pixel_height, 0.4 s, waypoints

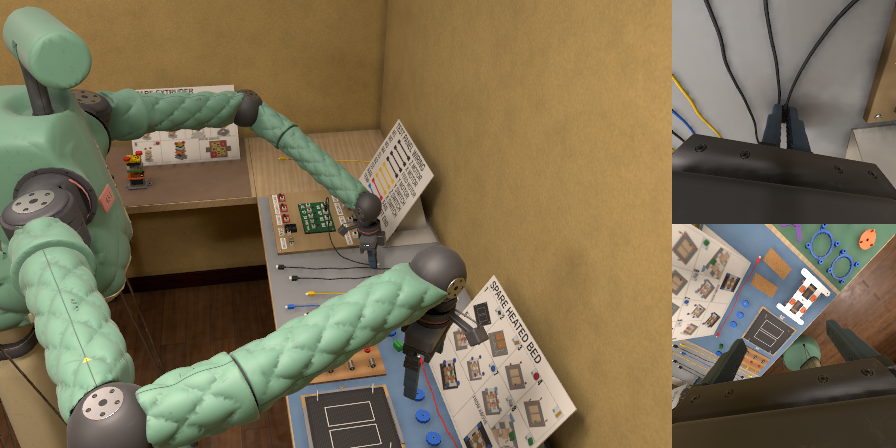R 165 814 755, 0 100 0, -49 0 -87, 110. L 138 1228 1584, 14 99 -3, 24 0 97, 9. Base. Camera 1246, 1 56 83, 100 -2 0

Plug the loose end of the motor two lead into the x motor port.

R423367433500500500500 L372258030500490500491 B500500500
